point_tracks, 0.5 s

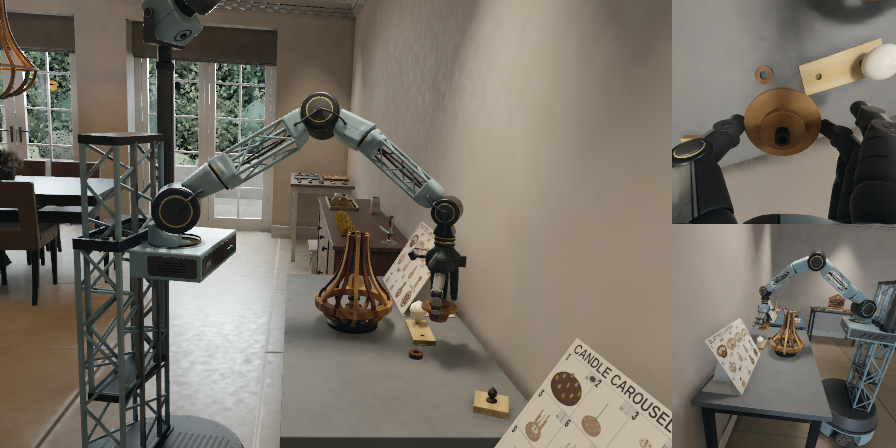R 304 234 1553, -4 98 20, 33 -17 93, 96, tips 0 -63 176, 30 95 176, 0 57 178, -30 101 174. Base. Camera 674, 5 -98 -20
0: (441.9, 263.4, 1.529)
1: (435.4, 309.2, 1.499)
2: (441.5, 296.8, 1.607)
3: (0.000, -0.063, 0.176)
4: (0.030, 0.095, 0.176)
5: (0.000, 0.057, 0.178)
6: (-0.030, 0.101, 0.174)
base: (0.000, 0.000, 0.000)

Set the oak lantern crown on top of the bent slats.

0: (417.5, 216.9, 1.566)
1: (410.9, 259.9, 1.542)
2: (417.5, 252.5, 1.636)
3: (0.000, -0.043, 0.175)
5: (0.000, 0.027, 0.174)
6: (-0.030, 0.107, 0.170)
